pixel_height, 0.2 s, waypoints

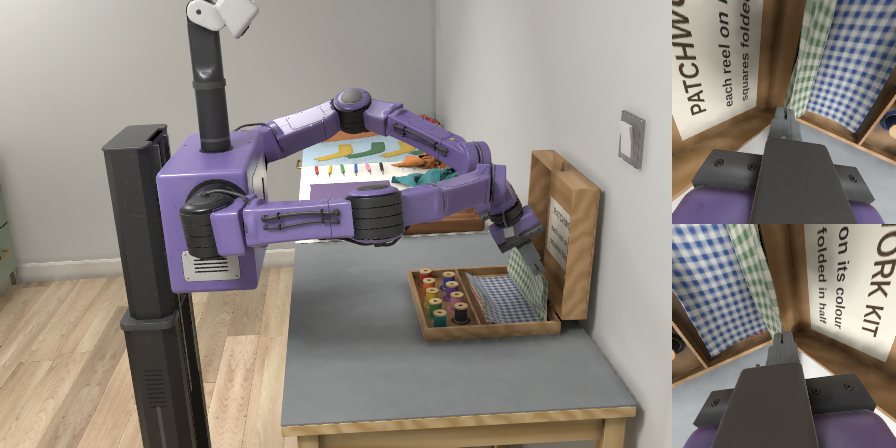R 382 629 1423, 47 88 1, 88 -47 2, 2. L 377 630 1613, 47 88 1, -88 47 -2, 2. Base. Camera 762, -2 34 94, 100 5 0

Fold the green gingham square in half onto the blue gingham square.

R528273116500500501501 L506240115500500500501 B500500500
